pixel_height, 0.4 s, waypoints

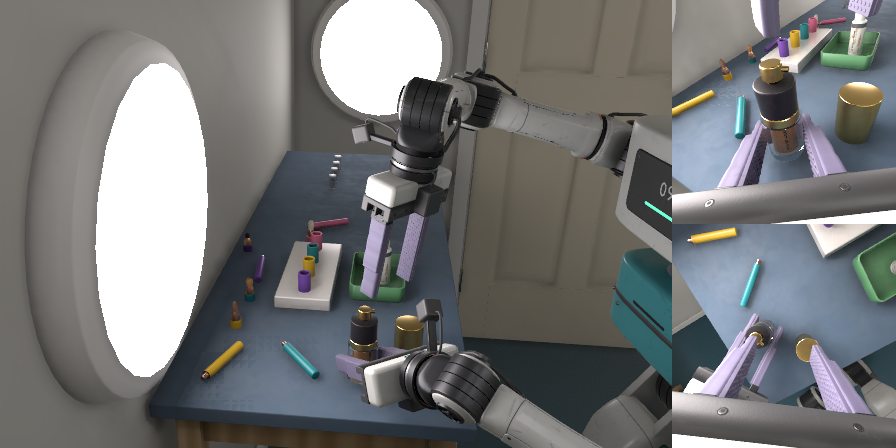R 84 440 818, -13 99 6, 69 5 72, 70. L 46 564 798, -42 42 80, 89 0 46, 43. Base. Camera 590, 1 40 92, 100 -2 0

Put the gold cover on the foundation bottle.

R412279132511412523500 L358357026500500500490 B500500500
